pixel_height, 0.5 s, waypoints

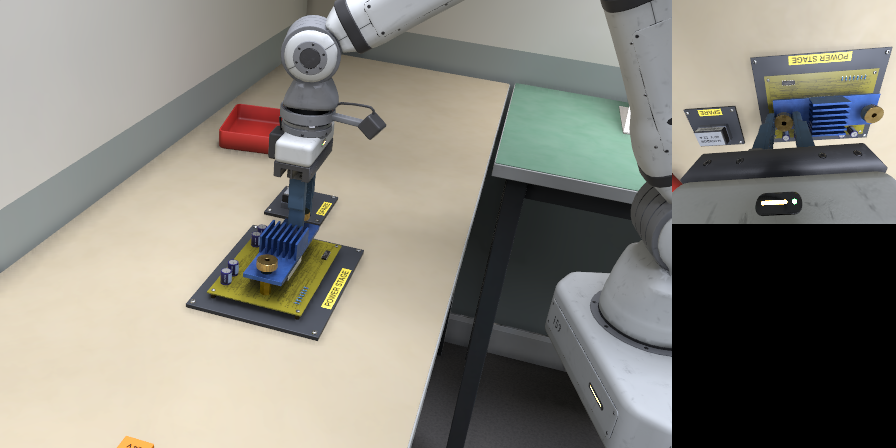R -4 471 888, 1 100 0, -26 0 -97, 25. Base. Camera 540, 5 48 88, 100 -9 0

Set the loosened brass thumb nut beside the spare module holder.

R303199086500534500475 B500500500
